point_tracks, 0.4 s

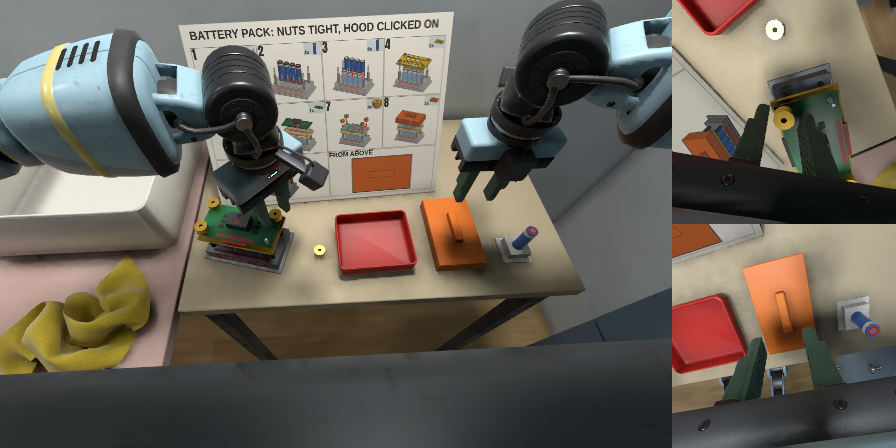R 209 -48 467, 0 52 85, 100 -6 3, 36. L -97 -20 493, 0 53 85, -68 62 -39, 29. Base. Head -3 58. Camera 1300, 0 -54 -84
0: (513.3, 128.0, 0.365)
1: (456.1, 191.8, 0.467)
2: (493.1, 189.8, 0.468)
10: (257.2, 156.4, 0.391)
11: (261.3, 220.1, 0.484)
12: (284.7, 201.2, 0.503)
base: (0.000, 0.000, 0.000)
head: (-0.050, 1.006)

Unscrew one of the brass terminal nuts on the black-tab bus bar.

0: (513.2, 127.8, 0.365)
1: (455.9, 191.7, 0.466)
2: (493.0, 189.7, 0.468)
10: (256.8, 156.4, 0.391)
11: (257.8, 209.0, 0.494)
12: (288.4, 211.8, 0.491)
head: (-0.050, 1.004)
